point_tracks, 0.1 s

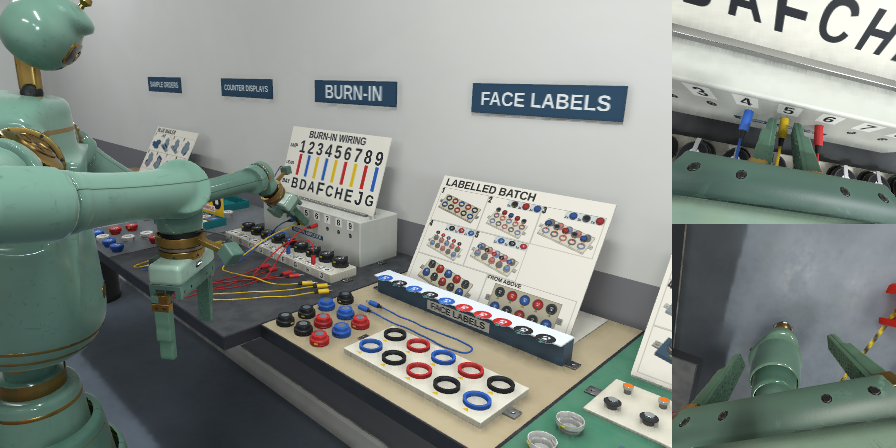R -218 157 806, 0 96 28, -20 27 -94, 110. L -103 -12 1616, 53 55 64, 66 21 -72, 21. Base. Camera 528, -1 -96 -28
0: (181.3, 252.3, 0.773)
1: (205.9, 310.6, 0.867)
2: (165.8, 350.7, 0.745)
10: (275.8, 195.4, 1.539)
11: (304.5, 220.3, 1.601)
12: (296.1, 217.5, 1.631)
base: (0.000, 0.000, 0.000)

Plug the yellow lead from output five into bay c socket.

0: (180.8, 252.3, 0.772)
1: (205.7, 310.5, 0.867)
2: (165.6, 350.8, 0.744)
10: (271.2, 191.1, 1.526)
11: (300.4, 216.5, 1.588)
12: (292.1, 213.7, 1.617)
